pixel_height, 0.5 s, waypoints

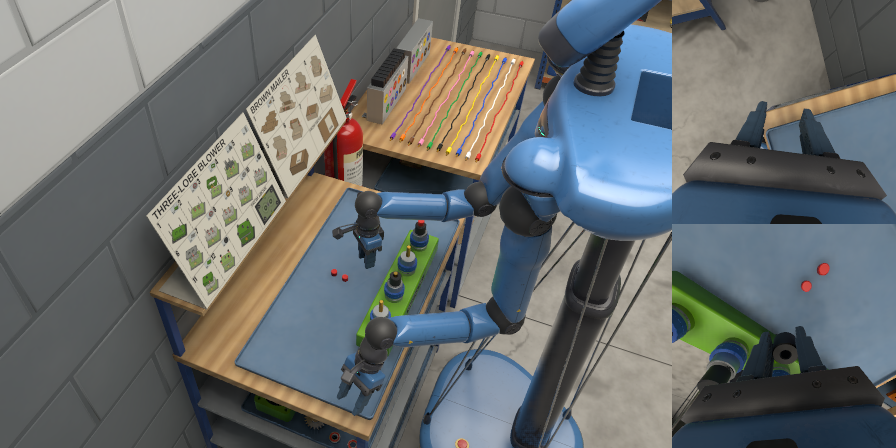R 69 1421 1246, -1 100 0, -40 0 92, 33. L 13 1430 787, -32 91 -28, -64 0 77, 47. Base. Camera 1557, -1 71 70, 100 2 0

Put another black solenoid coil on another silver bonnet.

R366270194500478500494 L350401128500501500500 B500500500
